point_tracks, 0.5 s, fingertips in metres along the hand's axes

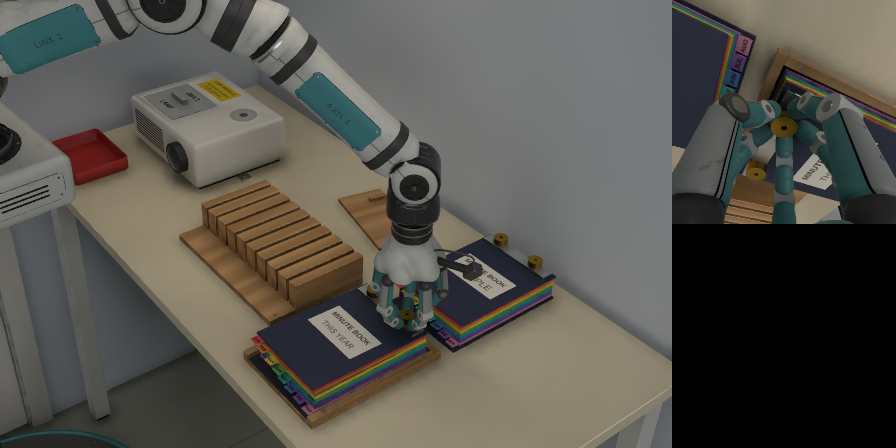R 108 138 1446, 0 83 56, -99 7 -11, 21, tips 0 -19 146, 19 -7 147, 11 15 146, -11 15 146, -18 -5 146. Base. Camera 1756, 1 -82 -57
0: (409.6, 249.5, 1.378)
1: (419.1, 312.1, 1.448)
2: (392.5, 314.3, 1.443)
3 thumb: (0.000, -0.019, 0.146)
4 index: (0.019, -0.007, 0.147)
5 middle: (0.011, 0.015, 0.146)
6 ring: (-0.011, 0.015, 0.146)
7 little: (-0.018, -0.005, 0.146)
base: (0.000, 0.000, 0.000)

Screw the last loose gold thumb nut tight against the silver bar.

0: (409.2, 249.5, 1.377)
1: (415.8, 305.3, 1.461)
2: (394.6, 320.9, 1.430)
3 thumb: (0.000, -0.023, 0.146)
4 index: (0.022, -0.008, 0.146)
5 middle: (0.014, 0.019, 0.145)
6 ring: (-0.013, 0.019, 0.146)
7 little: (-0.021, -0.007, 0.145)
